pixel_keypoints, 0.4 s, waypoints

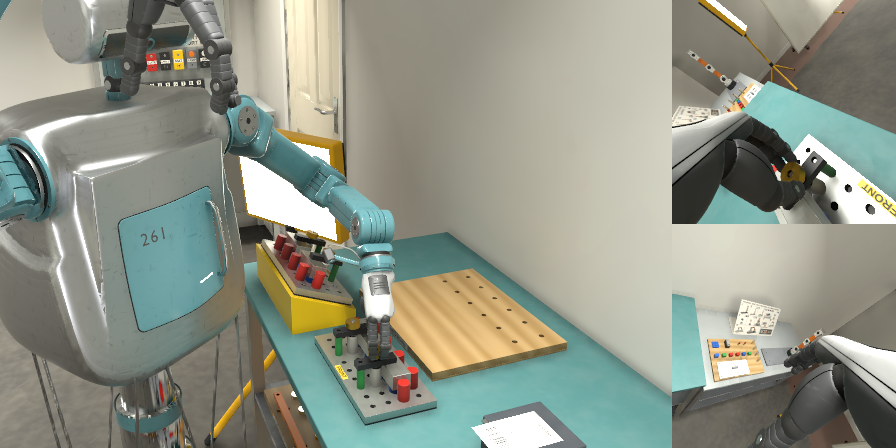R -140 -119 595, 2 93 37, 84 19 -51, 96, tips 15 -12 123, 21 106 124, 4 106 125. L 72 226 1244, 2 93 37, -15 -36 92, 21, tips 15 -28 124, 24 -63 125, 6 -64 125. Base. Camera 767, -2 -93 -37

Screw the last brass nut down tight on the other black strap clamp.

R325108500 L539595501540678495538688506t500485496i499508498m499508497 B500500500
